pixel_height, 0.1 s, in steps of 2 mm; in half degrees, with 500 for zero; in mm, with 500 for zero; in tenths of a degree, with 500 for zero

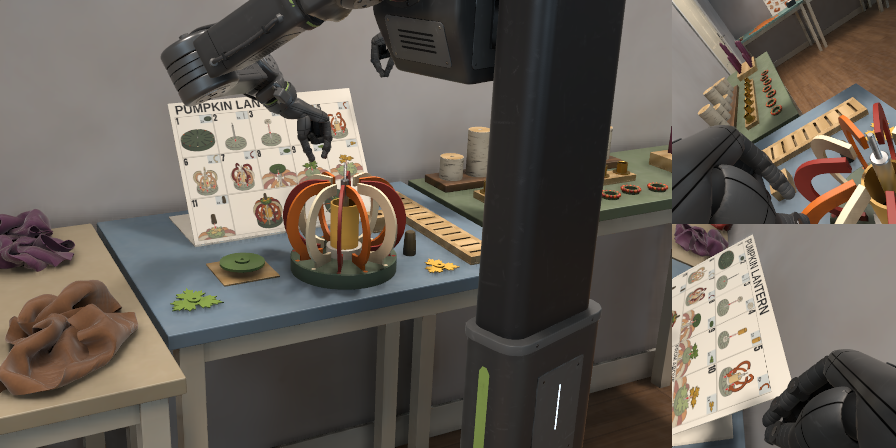R 113 361 1938, 0 100 0, -97 0 24, 0, tips 13 37 104, 20 44 105, 5 42 106, -8 35 51, -18 34 46. L -29 464 1633, 15 98 -11, -84 7 -54, 6, tips 13 -26 105, 13 -53 106, 5 -36 63, -8 -34 55, -18 -33 51. Base. Camera 1472, 0 35 94, 100 -1 0

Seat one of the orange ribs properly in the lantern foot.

R384071556t500505498i499498499m500498498r500500500l500500500 L324153504499515501499t500500500i500500500m501500500r499500500l500500500
